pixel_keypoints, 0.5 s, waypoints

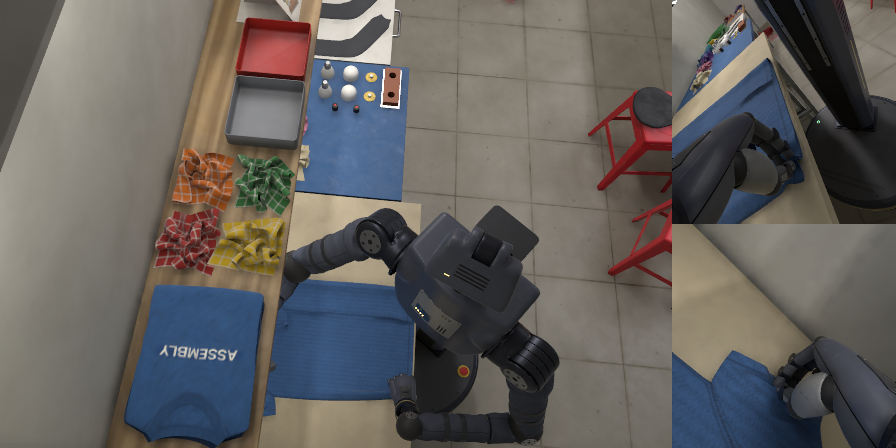R -262 544 1671, -1 41 91, 7 91 -41, 0, tips 14 49 120, 21 55 125, 4 54 124, -13 51 122, -27 53 109. L 209 504 1711, -1 35 94, -2 94 -35, 0, tips 17 -44 122, 21 -59 125, 4 -56 125, -12 -52 122, -27 -54 109. Base. Camera 1784, 1 -39 -92

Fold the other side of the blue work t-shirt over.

R406762496t503508497i499491497m500498499r500500500l500500500 L573741499568753498567739500t500487495i499512495m500505498r500500500l500499500 B501500500
